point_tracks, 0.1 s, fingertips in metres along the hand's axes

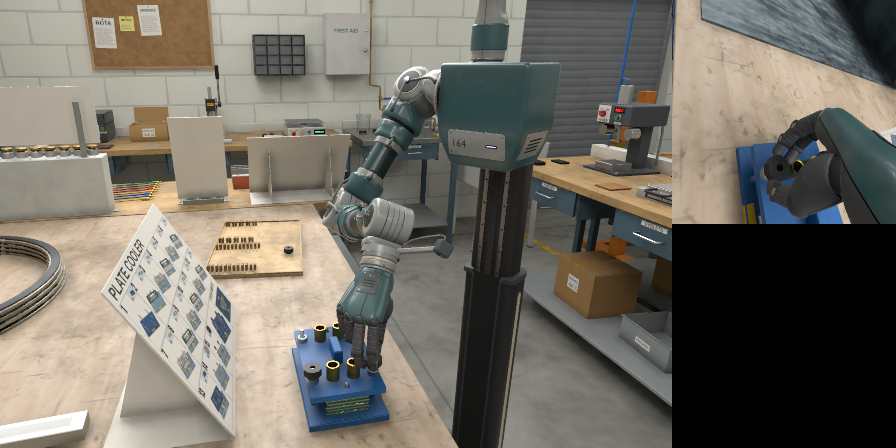R 60 214 781, 1 95 31, -42 28 -86, 25, tips 15 29 124, 25 69 125, 7 68 125, -10 40 61, -22 40 55. Base. Camera 545, 0 -95 -32
0: (373.2, 286.7, 0.744)
1: (376.4, 346.6, 0.801)
2: (366.8, 360.7, 0.762)
3 thumb: (0.015, 0.029, 0.124)
4 index: (0.025, 0.069, 0.125)
5 middle: (0.007, 0.068, 0.125)
6 ring: (-0.010, 0.040, 0.061)
7 little: (-0.022, 0.040, 0.055)
base: (0.000, 0.000, 0.000)

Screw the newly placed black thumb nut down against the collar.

0: (372.7, 286.5, 0.744)
1: (371.8, 345.7, 0.802)
2: (369.4, 361.7, 0.758)
3 thumb: (0.015, 0.028, 0.124)
4 index: (0.024, 0.070, 0.126)
5 middle: (0.007, 0.070, 0.125)
6 ring: (-0.010, 0.040, 0.060)
7 little: (-0.021, 0.040, 0.055)
base: (0.000, 0.000, -0.001)
